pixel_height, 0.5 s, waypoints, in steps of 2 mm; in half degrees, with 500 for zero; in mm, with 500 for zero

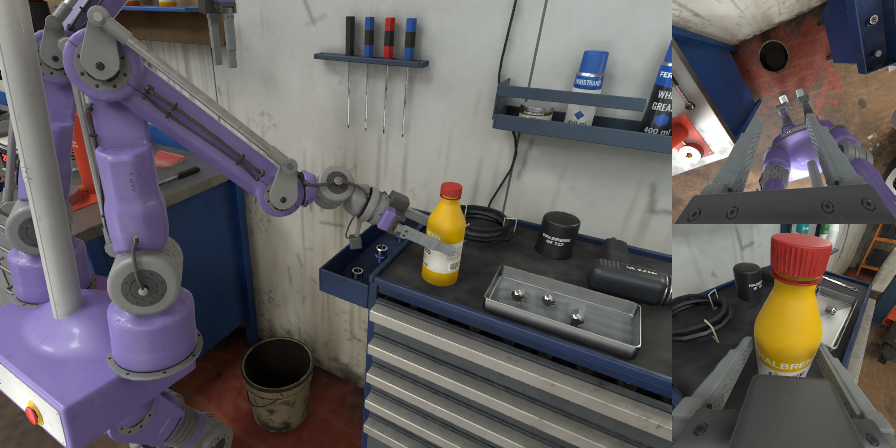R 210 411 728, 91 42 -3, -3 0 -100, 80. L -253 130 1047, 0 100 0, 66 0 -75, 56. Camera 1451, 0 46 89, 100 -1 0

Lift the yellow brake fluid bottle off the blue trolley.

R451241516500500500500 L224060660
